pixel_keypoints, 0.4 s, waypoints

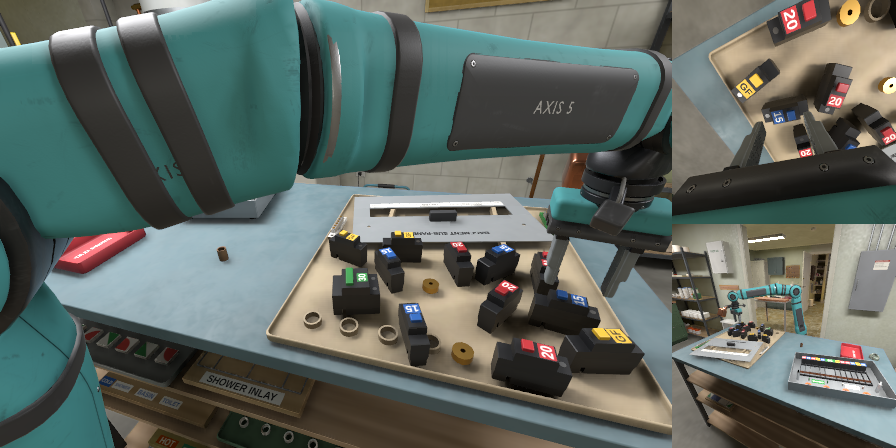R 330 76 415, 6 87 49, -88 -18 43, 54. Base. Camera 1268, -6 -87 -49

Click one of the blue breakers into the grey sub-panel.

R761500549763621544700599541 B500500500
